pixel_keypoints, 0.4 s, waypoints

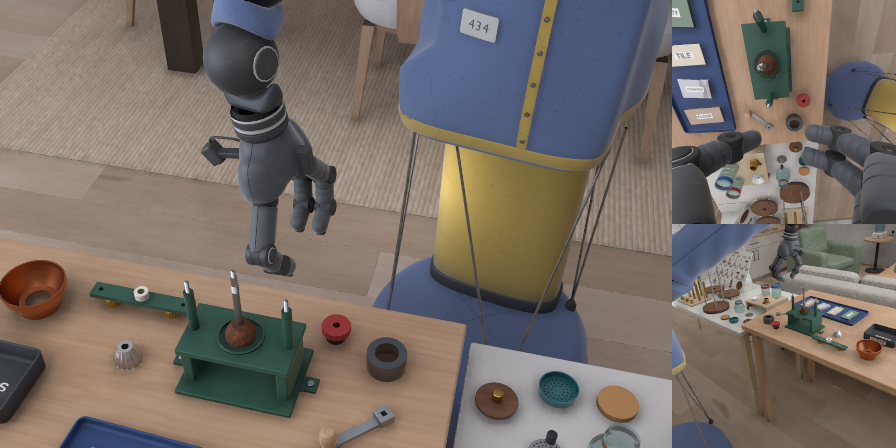R -44 27 985, 20 75 64, 37 -66 66, 49, tips 0 -39 165, 15 33 160, -15 33 160. Camera 925, 0 -74 -67

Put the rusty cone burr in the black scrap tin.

R379424497407564498425507496t500504495i500499500m500499500
